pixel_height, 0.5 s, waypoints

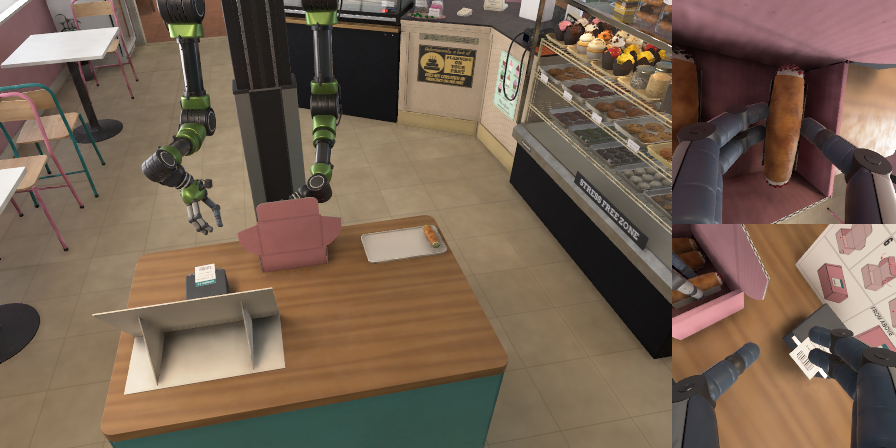R -420 930 1200, 45 76 -47, -36 -33 -87, 45, tips 0 -31 145, 12 31 147, -12 30 146. L -247 1064 1262, -41 81 -41, -85 -50 -14, 28, tips 0 23 145, 12 -22 147, -12 -23 147. Base. Camera 1123, -3 62 79, 100 4 0

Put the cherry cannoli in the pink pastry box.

R212225193500500500499t500500500i500500500m500501500 L274250030500500500485t500495499i500505499m500504499 B500500500
